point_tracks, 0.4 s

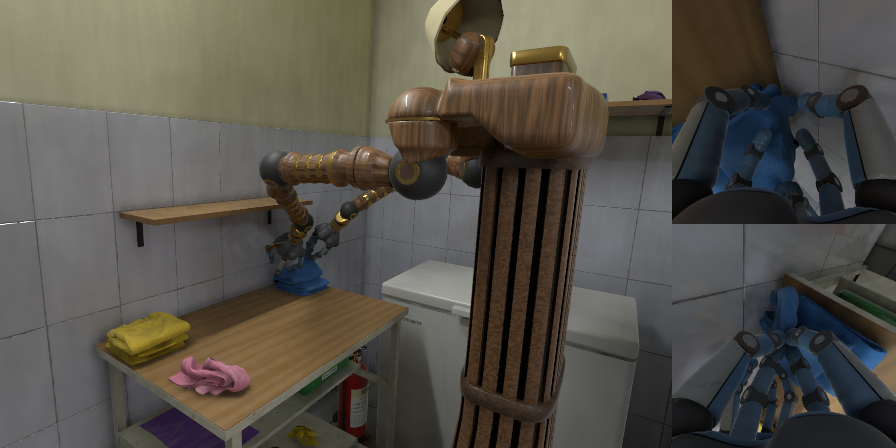R -120 143 1804, -63 71 30, 29 58 -76, 4, tips 0 -10 180, 13 1 181, -2 13 181, -9 1 180. L -239 176 1714, -40 65 64, -89 -44 -10, 55, tips 0 37 179, 37 0 179, 0 -38 179, -37 0 179. Base. Camera 592, 3 -98 -17
0: (325.2, 235.8, 1.768)
1: (308.3, 252.6, 1.813)
2: (309.5, 255.9, 1.795)
3: (0.000, -0.010, 0.180)
4: (0.013, 0.001, 0.181)
5: (-0.002, 0.013, 0.181)
6: (-0.009, 0.001, 0.180)
10: (289.0, 246.4, 1.637)
11: (272.2, 259.6, 1.711)
12: (287.9, 267.1, 1.718)
13: (0.000, 0.037, 0.179)
14: (0.037, 0.000, 0.179)
15: (0.000, -0.038, 0.179)
16: (-0.037, 0.000, 0.179)
base: (0.000, 0.000, 0.000)

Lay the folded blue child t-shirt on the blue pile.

0: (325.2, 235.8, 1.767)
1: (308.4, 252.8, 1.812)
2: (309.4, 255.6, 1.796)
3: (0.000, 0.002, 0.173)
4: (-0.004, 0.000, 0.171)
5: (0.000, -0.004, 0.172)
6: (0.007, 0.000, 0.171)
10: (288.4, 248.5, 1.646)
11: (271.8, 261.5, 1.720)
12: (287.3, 268.9, 1.727)
14: (0.037, 0.000, 0.178)
16: (-0.037, 0.000, 0.178)
